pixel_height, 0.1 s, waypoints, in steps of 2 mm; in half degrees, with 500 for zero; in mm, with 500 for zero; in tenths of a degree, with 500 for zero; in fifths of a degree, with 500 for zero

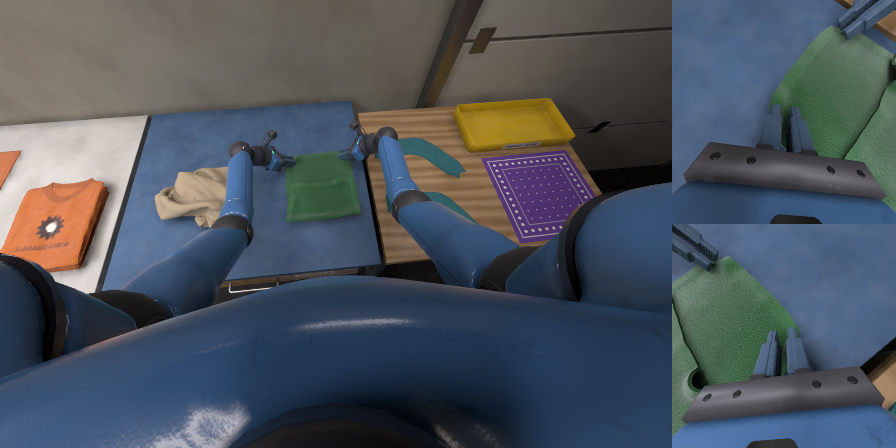R 28 748 629, -65 71 29, 41 0 91, 14. L -184 748 593, 57 71 42, 59 0 -81, 13. Base. Head -6 67. Camera 1570, 0 92 39, 100 0 0

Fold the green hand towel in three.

R341155409500499499493 L291161410500499500493 B500500500
